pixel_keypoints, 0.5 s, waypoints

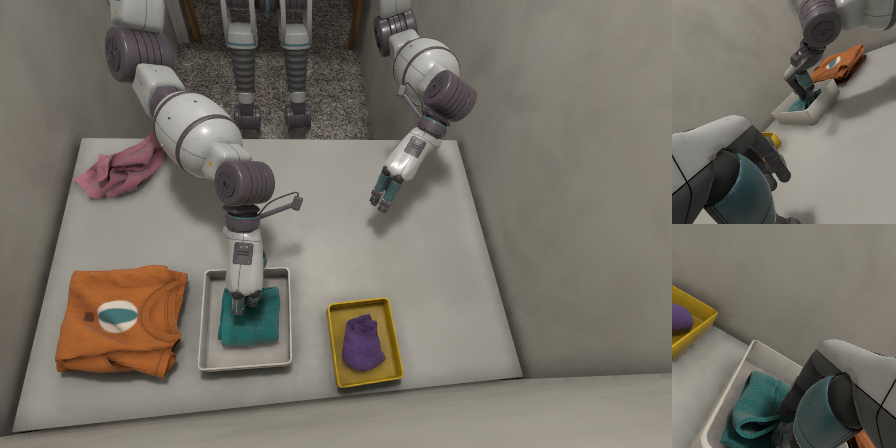R -179 155 756, -15 62 77, -1 78 -63, 1, tips 19 45 154, 26 66 156, 5 66 155. L 115 -74 854, -24 58 77, 44 -64 62, 44, tips 21 -26 153, 30 -90 154, 6 -90 154. Base. Camera 822, 13 -41 -90

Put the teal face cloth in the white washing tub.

R413563507414603504414612509t504526490i503481492m501493495 L566398500550442497543463503t500500500i500500500m500499500
